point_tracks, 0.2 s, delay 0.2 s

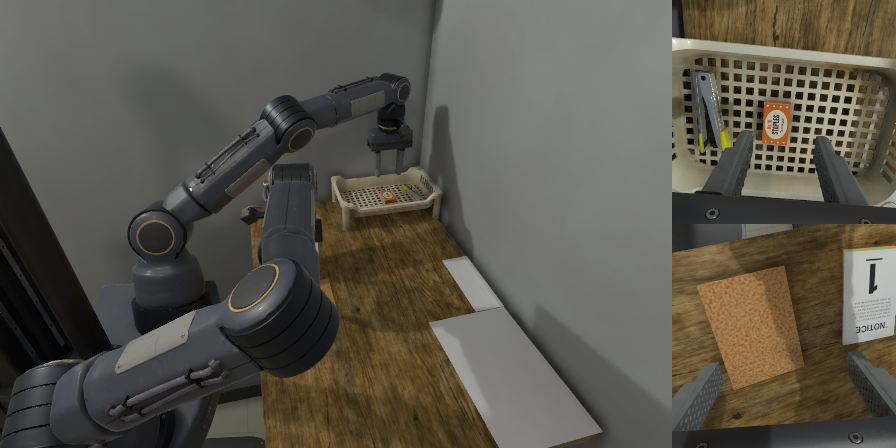R -71 76 847, 0 64 77, -9 -77 63, 101. L 143 -146 1121, 2 82 57, -98 13 -15, 48. Base. Camera 1572, -3 -82 -57
0: (296.6, 222.6, 0.755)
1: (301.8, 284.4, 0.809)
2: (299.8, 236.4, 0.886)
10: (389.3, 128.4, 1.053)
11: (375.1, 171.4, 1.116)
12: (398.9, 168.6, 1.127)
base: (0.000, 0.000, 0.000)

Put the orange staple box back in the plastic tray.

0: (296.5, 222.8, 0.754)
1: (301.7, 284.5, 0.809)
2: (299.7, 236.5, 0.885)
10: (387.5, 116.2, 1.003)
11: (372.6, 161.9, 1.066)
12: (397.6, 159.1, 1.076)
